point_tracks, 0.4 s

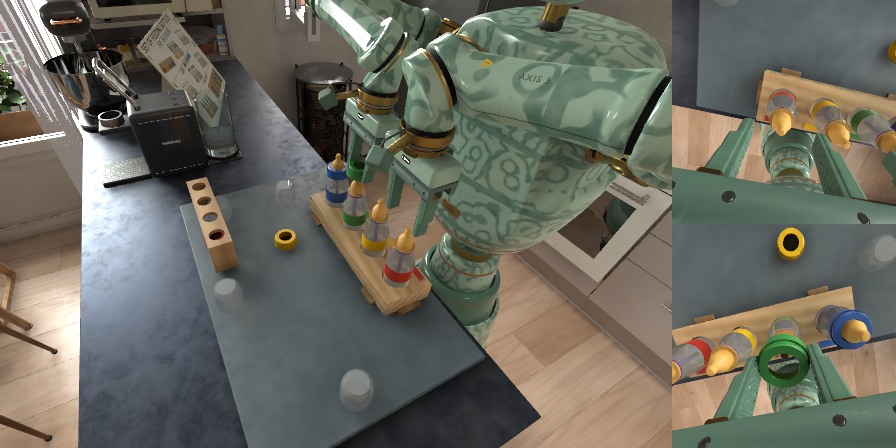R 47 -107 661, -15 75 64, -45 -63 63, 48. L 110 -15 536, -4 72 69, -45 -63 63, 60. Base. Camera 572, 3 -72 -69
0: (373.2, 107.0, 0.584)
1: (368.5, 177.0, 0.639)
2: (351.1, 158.4, 0.682)
10: (421.7, 145.4, 0.454)
11: (391.0, 198.1, 0.562)
12: (421.1, 229.5, 0.511)
base: (0.000, 0.000, 0.000)

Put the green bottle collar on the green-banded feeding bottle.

0: (371.4, 120.7, 0.602)
1: (365.5, 186.1, 0.660)
2: (351.5, 170.7, 0.696)
10: (421.0, 145.2, 0.454)
11: (390.6, 198.1, 0.562)
12: (420.8, 229.3, 0.511)
